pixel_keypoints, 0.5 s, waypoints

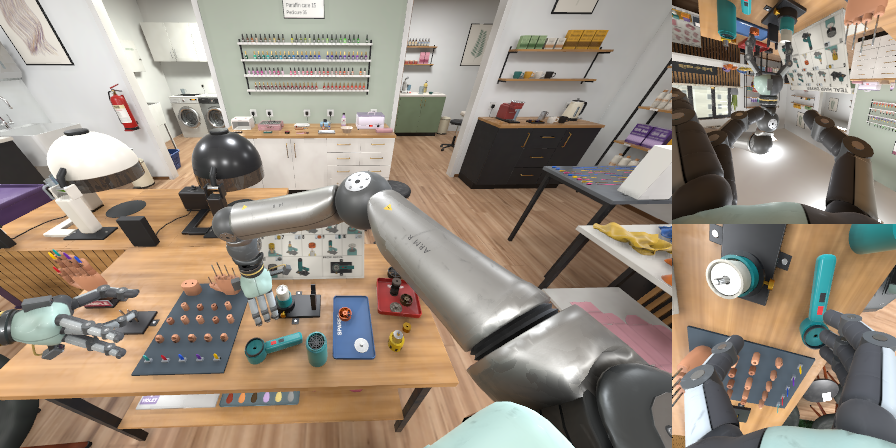R -214 238 667, 1 81 59, 42 53 -74, 87, tips 0 -56 145, 23 50 147, 0 48 147, -23 50 146. L -455 176 491, 78 -3 62, -55 -50 67, 44, tips 0 31 145, 23 -101 131, 0 -30 147, -23 -101 131. Base. Head -24 36. Camera 728, 0 -80 -59

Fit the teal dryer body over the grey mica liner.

R403631442413645449414693450t500506499i500496500m500498500r500496500 L206643500294602504292637495t500500500i500498498m500500500r500498498 B500500500 E501500
